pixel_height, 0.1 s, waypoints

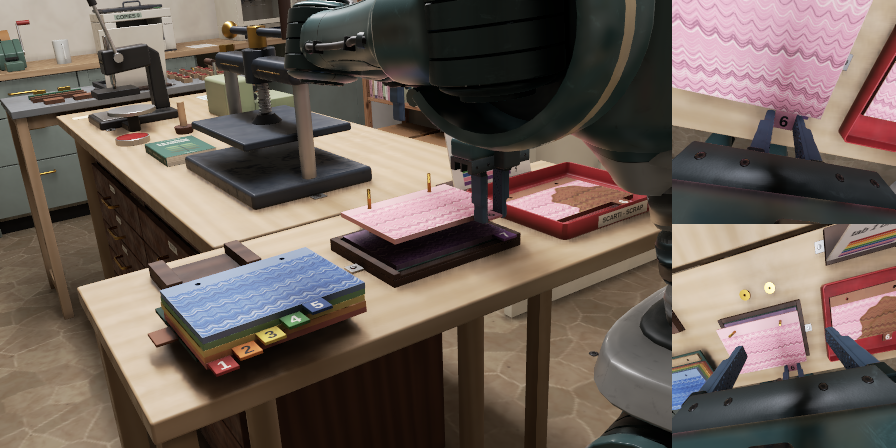R 136 215 1092, 0 100 2, 87 0 49, 110. L 204 353 952, 0 100 0, 86 0 51, 26. Base. Camera 423, -3 35 94, 100 8 0

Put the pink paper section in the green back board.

R429106208500499500500 L489217060500500500474 B500500499
